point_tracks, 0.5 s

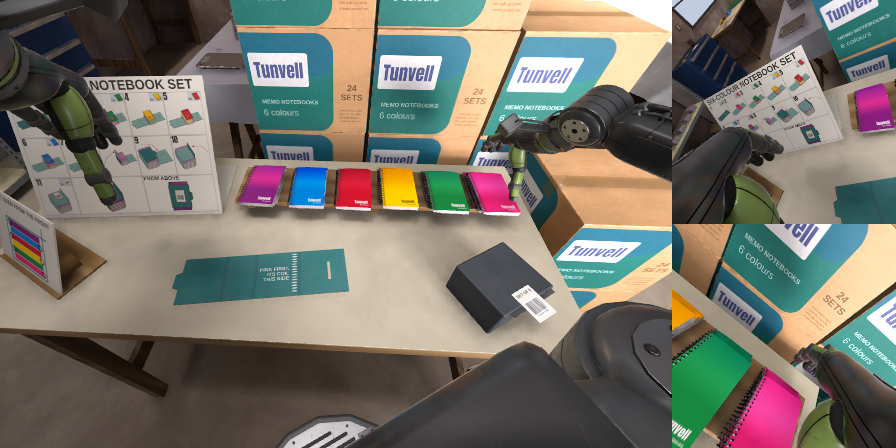R 347 -107 632, -1 64 77, -1 -77 64, 96, tips 15 -31 111, 21 126 111, 4 126 112, -13 126 109, -29 120 90. L -267 -72 343, 0 66 75, 44 67 -60, 96, tips 15 12 123, 21 -106 124, 4 -106 125, -13 -107 122, -28 -104 102. Base. Camera 1321, 0 -66 -75
0: (524.4, 122.9, 0.540)
1: (506.5, 192.1, 0.595)
2: (487.1, 156.5, 0.670)
3: (0.015, -0.031, 0.111)
4: (0.021, 0.126, 0.111)
5: (0.004, 0.126, 0.112)
6: (-0.013, 0.126, 0.109)
7: (-0.029, 0.120, 0.090)
10: (25.0, 47.7, 0.253)
11: (105.1, 192.0, 0.309)
12: (107.5, 136.9, 0.378)
13: (0.015, 0.012, 0.123)
14: (0.021, -0.106, 0.124)
15: (0.004, -0.106, 0.125)
16: (-0.013, -0.107, 0.122)
17: (-0.028, -0.104, 0.102)
base: (0.000, 0.000, 0.000)

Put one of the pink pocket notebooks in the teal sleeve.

0: (522.6, 128.4, 0.549)
1: (505.1, 196.1, 0.604)
2: (486.8, 160.5, 0.678)
3: (0.015, -0.032, 0.111)
4: (0.021, 0.124, 0.112)
5: (0.004, 0.126, 0.113)
7: (-0.029, 0.121, 0.088)
10: (25.1, 47.7, 0.253)
11: (105.0, 192.0, 0.309)
12: (107.5, 136.9, 0.378)
